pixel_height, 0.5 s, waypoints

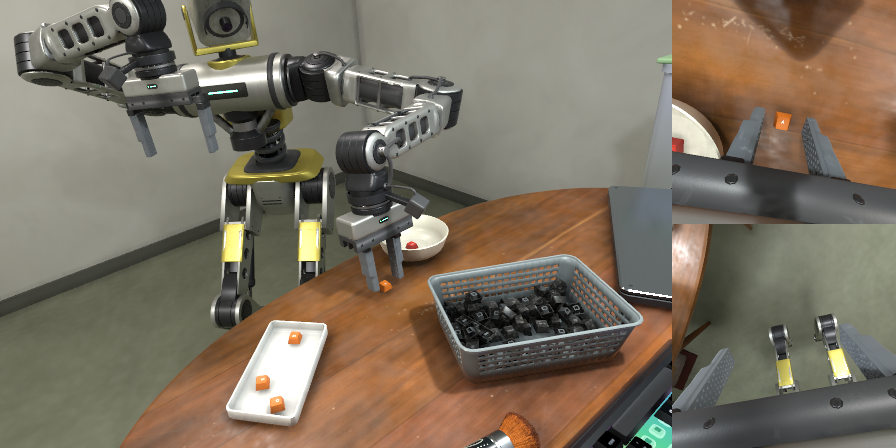R -296 190 702, 0 100 0, -98 0 18, 110. L 28 406 560, 8 99 -12, -82 0 -57, 40. Camera 432, -6 47 88, 99 13 0

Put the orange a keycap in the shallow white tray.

L385282013501500500500
